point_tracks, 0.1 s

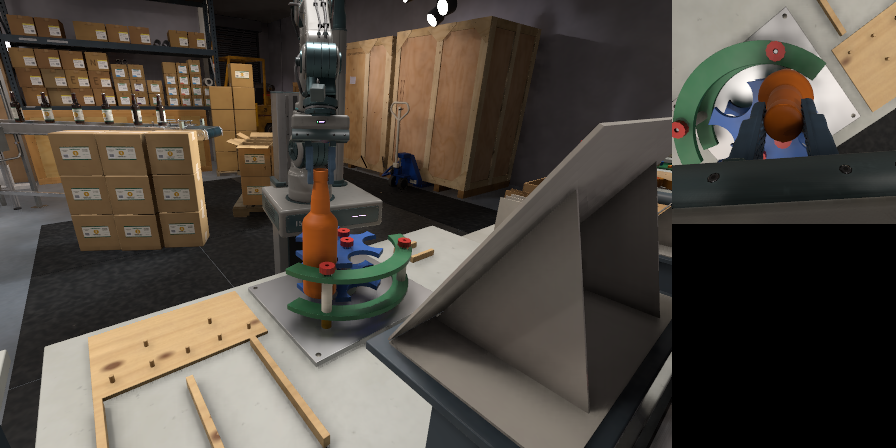R -31 -92 677, 0 99 10, -100 1 -8, 29. Base. Camera 470, 2 -93 -36
0: (319.5, 116.3, 0.665)
1: (331.9, 177.6, 0.679)
2: (307.3, 177.5, 0.675)
base: (0.000, 0.000, 0.000)

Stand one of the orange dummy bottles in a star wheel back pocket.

0: (319.4, 122.1, 0.669)
1: (329.2, 182.8, 0.683)
2: (309.7, 182.7, 0.680)
